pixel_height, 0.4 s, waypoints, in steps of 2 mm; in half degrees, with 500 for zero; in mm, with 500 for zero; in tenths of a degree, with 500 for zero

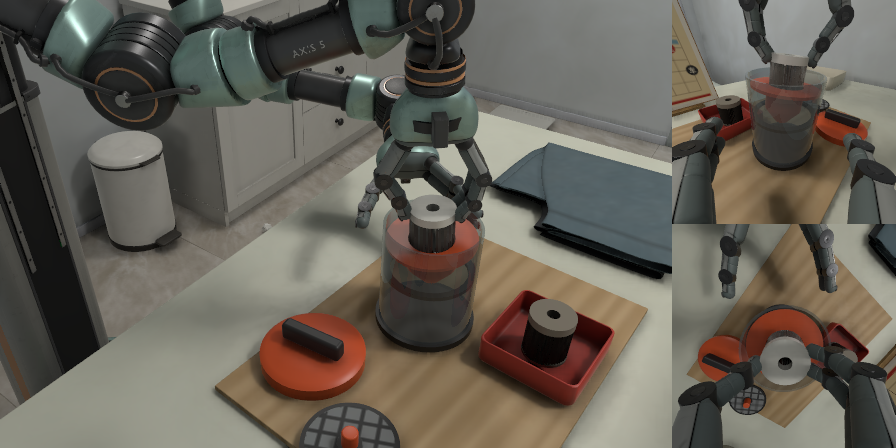R 109 388 594, 7 100 3, 100 -7 3, 44, tips 0 -31 145, 12 31 146, -12 30 146. L 109 464 685, 5 26 -97, -100 0 -5, 126, tips 0 75 146, 12 -74 147, -12 -74 147. Base. Camera 1372, 0 57 82, 100 0 0

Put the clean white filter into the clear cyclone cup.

R433207490498500504485t500530489i500473492m500474491 L417216454500501500500t500500500i500500500m500500500 B500500500
